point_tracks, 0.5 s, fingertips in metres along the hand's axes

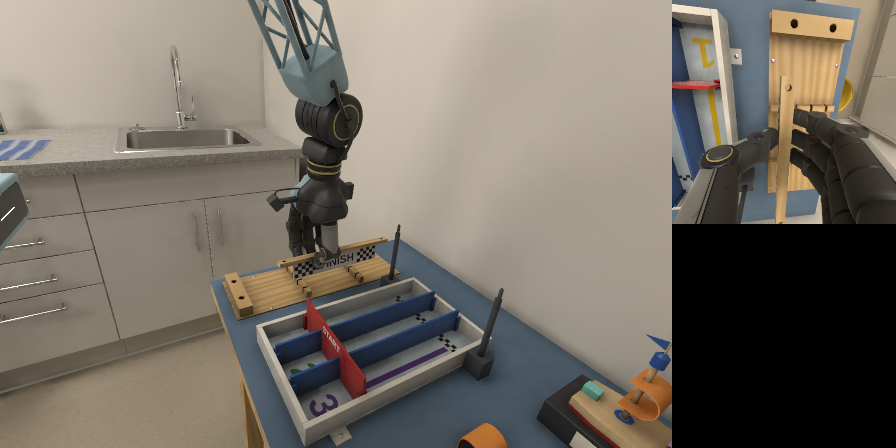R -41 62 674, -11 85 52, -48 -50 72, 9, tips 0 -17 175, 30 15 178, 0 15 178, -30 16 178. Camera 1217, 6 -91 -42
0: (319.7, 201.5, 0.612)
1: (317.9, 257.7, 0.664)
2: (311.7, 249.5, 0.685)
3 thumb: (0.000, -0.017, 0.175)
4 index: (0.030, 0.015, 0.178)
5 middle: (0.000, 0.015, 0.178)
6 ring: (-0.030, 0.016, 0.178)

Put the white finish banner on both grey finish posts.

0: (331.2, 125.5, 0.550)
1: (327.7, 193.0, 0.605)
2: (324.5, 188.1, 0.621)
3 thumb: (0.000, 0.006, 0.164)
4 index: (0.030, 0.002, 0.173)
5 middle: (0.000, 0.000, 0.172)
6 ring: (-0.030, 0.003, 0.173)
